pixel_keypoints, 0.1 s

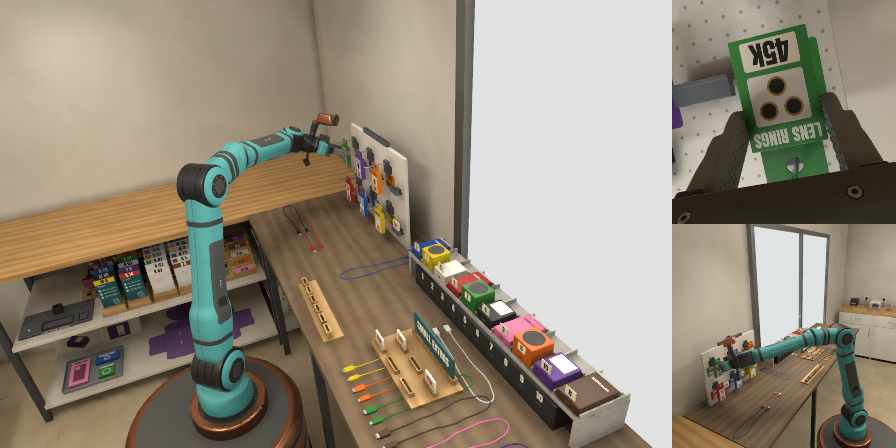R 31 -295 1970, 90 13 43, -34 -42 84, 55. Camera 1759, -11 -87 -48

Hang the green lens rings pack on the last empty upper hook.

R480381500510395498502386503
